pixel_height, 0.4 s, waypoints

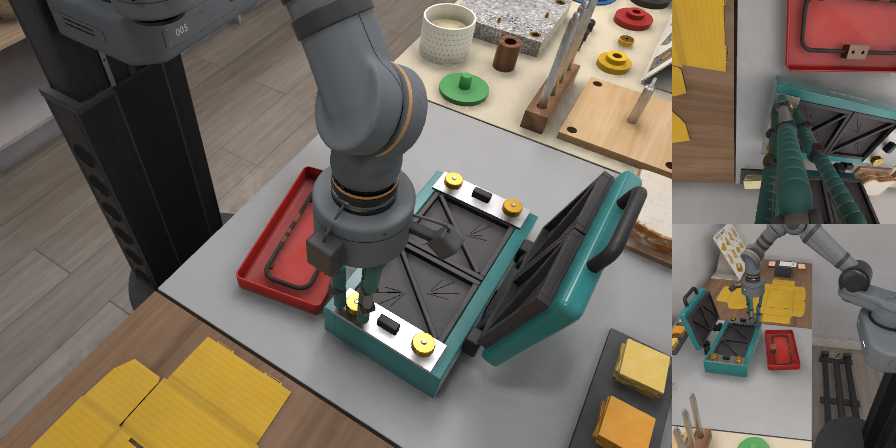R 30 559 345, 0 100 0, -37 0 93, 25. Base. Camera 647, 1 77 64, 100 -1 0

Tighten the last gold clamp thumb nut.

R356299088500603500491 B500500500
